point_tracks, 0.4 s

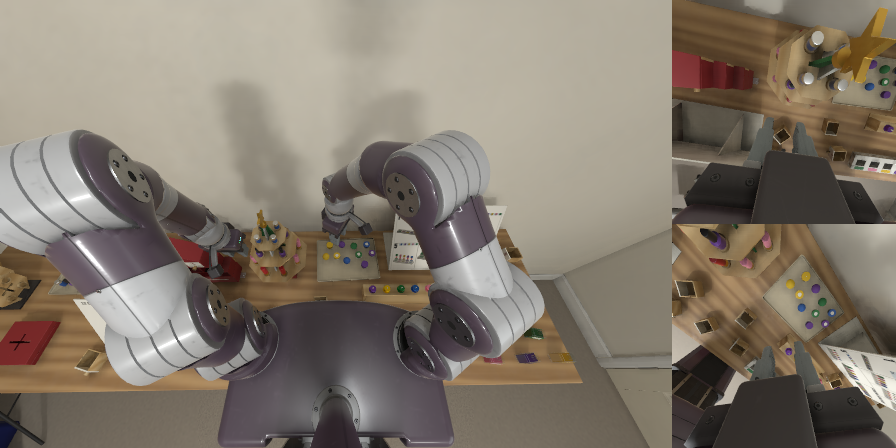R 6 37 694, 0 54 84, 49 -73 47, 30. L -291 82 667, 1 39 92, 100 -1 -1, 30. Base. Head 0 57. Camera 938, 0 -54 -84
0: (337.6, 212.3, 0.593)
1: (333.1, 241.0, 0.682)
2: (340.9, 228.9, 0.706)
10: (217.6, 237.0, 0.557)
11: (245.7, 250.4, 0.667)
12: (229.0, 250.5, 0.668)
base: (0.000, 0.000, 0.000)
head: (-0.001, 0.994)

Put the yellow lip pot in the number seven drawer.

0: (337.3, 218.5, 0.643)
1: (332.1, 246.0, 0.730)
2: (341.3, 231.6, 0.759)
10: (217.2, 237.4, 0.556)
11: (245.4, 250.7, 0.666)
12: (228.8, 250.7, 0.667)
